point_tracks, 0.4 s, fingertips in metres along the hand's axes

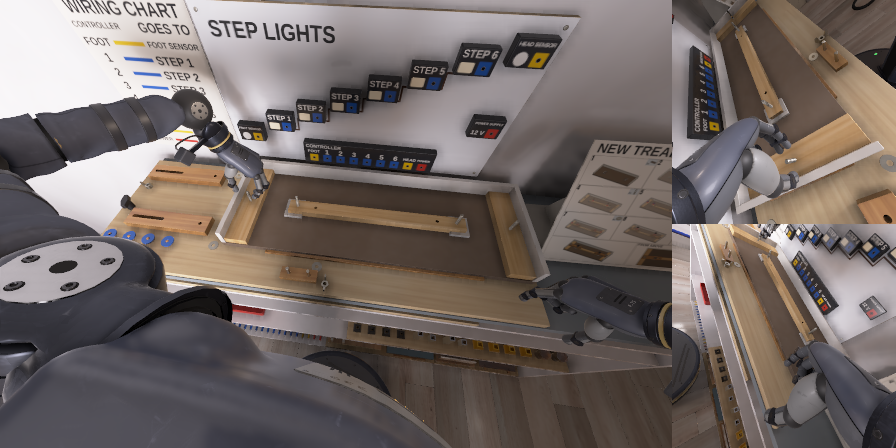R 391 172 458, 0 56 83, -53 -70 48, 48, tips 15 4 125, 15 92 126, 6 44 74, -10 40 66, -21 39 60. L -240 -90 658, -29 52 81, -96 -21 -20, 35, tips 15 -22 124, 24 -72 125, 7 -72 125, -10 -40 66, -21 -39 59. Base. Head 26 56. Camera 1469, 0 -56 -83
0: (604.4, 295.4, 0.359)
1: (564.2, 333.1, 0.442)
2: (529.6, 300.4, 0.475)
3 thumb: (0.015, 0.004, 0.125)
4 index: (0.015, 0.092, 0.126)
5 middle: (0.006, 0.044, 0.074)
6 ring: (-0.010, 0.040, 0.066)
7 little: (-0.021, 0.039, 0.060)
10: (244.3, 156.0, 0.562)
11: (234.0, 186.8, 0.653)
12: (255.2, 191.7, 0.664)
13 thumb: (0.015, -0.022, 0.124)
14 index: (0.024, -0.072, 0.125)
15 middle: (0.007, -0.072, 0.125)
16 ring: (-0.010, -0.040, 0.066)
17 little: (-0.021, -0.039, 0.059)
base: (0.000, 0.000, 0.000)
head: (0.455, 0.977)

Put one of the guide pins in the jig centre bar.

0: (530.1, 278.8, 0.373)
1: (498.9, 312.3, 0.462)
2: (480.2, 292.9, 0.483)
3 thumb: (0.015, 0.022, 0.124)
4 index: (0.015, 0.075, 0.125)
5 middle: (0.006, 0.043, 0.074)
7 little: (-0.021, 0.039, 0.059)
10: (208.1, 152.3, 0.518)
11: (206.1, 191.7, 0.605)
12: (230.4, 191.2, 0.620)
14 index: (0.024, -0.071, 0.125)
15 middle: (0.006, -0.071, 0.125)
16 ring: (-0.010, -0.040, 0.065)
head: (0.452, 0.978)
